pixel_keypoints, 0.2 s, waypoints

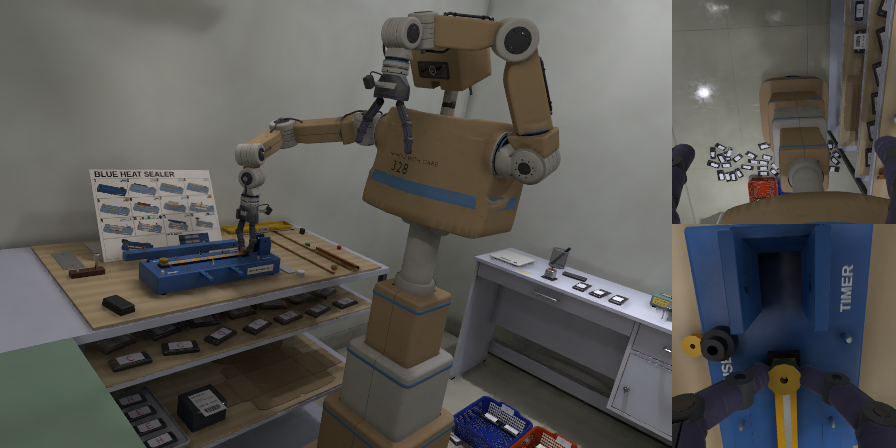R -298 79 1520, -15 95 26, 62 29 -73, 17, tips 0 -17 145, 0 17 146. L 108 -187 1067, -14 96 25, -68 -28 68, 126, tips 0 75 146, 0 -74 147. Base. Camera 600, 15 -96 -25

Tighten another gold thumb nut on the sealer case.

R412482500409533497408536501t500518492i500473487 L555296500523369500570385500 B500500500
